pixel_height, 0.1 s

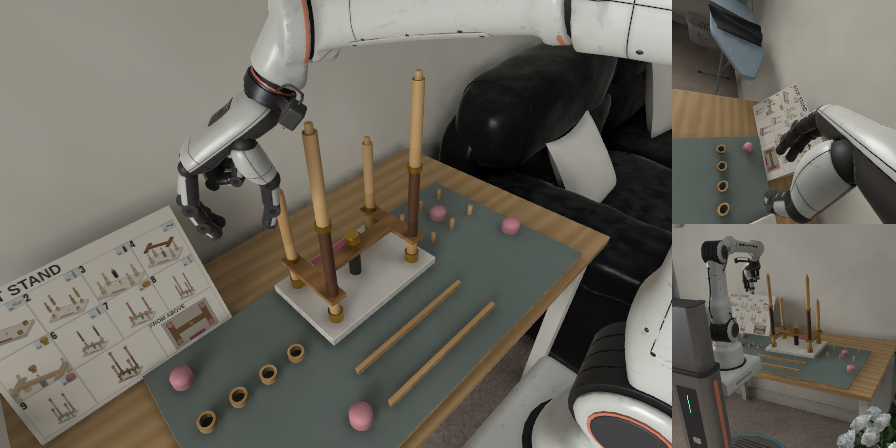R -177 380 470, 1 100 1, -100 1 -2, 58, tips 21 27 177, 34 106 178, 9 106 178, -14 58 94, -30 56 85. Base. Camera 781, -6 65 76, 100 9 0

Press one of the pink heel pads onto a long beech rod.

R227247358500494502499t500500500i500500500m500500500r500500500l500500500 B500500500
